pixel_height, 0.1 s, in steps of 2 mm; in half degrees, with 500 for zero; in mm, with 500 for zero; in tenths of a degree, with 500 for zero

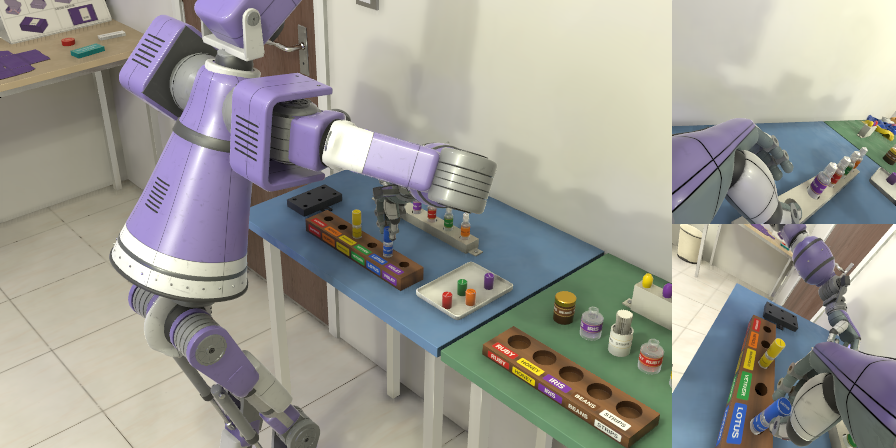R 83 958 1584, 0 100 0, -32 -1 95, 14, tips 15 33 124, 24 64 126, 6 60 124, -10 43 55. L 116 982 1847, 23 53 -81, -96 0 -28, 34, tips 14 -22 124, 24 -71 125, 6 -72 125, -10 -40 66. Base. Camera 1868, -2 51 86, 100 3 0

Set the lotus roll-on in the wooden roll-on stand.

R389230455500500500504t500499500i499502500m500502500r500500500 L397182443500500500501t500500500i500500500m500500500r500500500 B500500500
